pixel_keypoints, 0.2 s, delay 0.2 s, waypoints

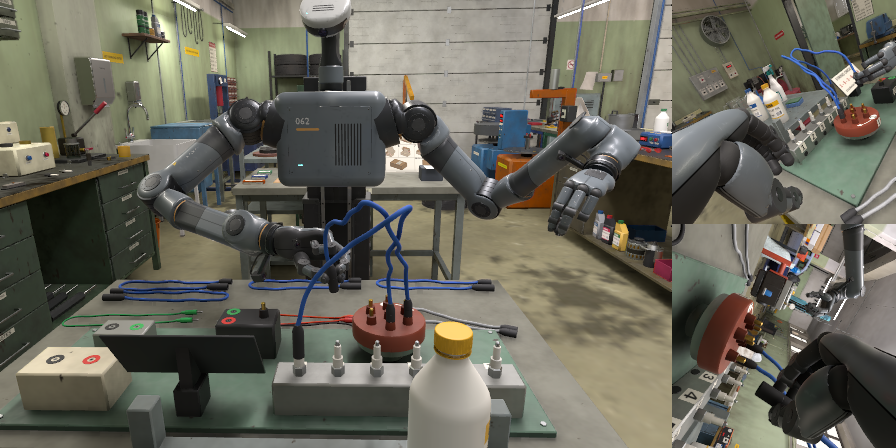R -9 89 782, 40 45 -80, 91 -25 32, 10, tips 17 33 123, 25 60 124, 6 60 124, -14 43 56. L 432 5 865, -39 91 12, 52 11 85, 24, tips 17 -27 124, 25 -67 124, 6 -67 124, -13 -40 67. Base. Camera 473, -1 -96 -28

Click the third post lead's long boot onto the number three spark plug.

R465521488487568489497564487t504531486i498481492m500486493r500500500 L749416501721503497719500503t500500500i500500500m500500500r500500499 B499500500
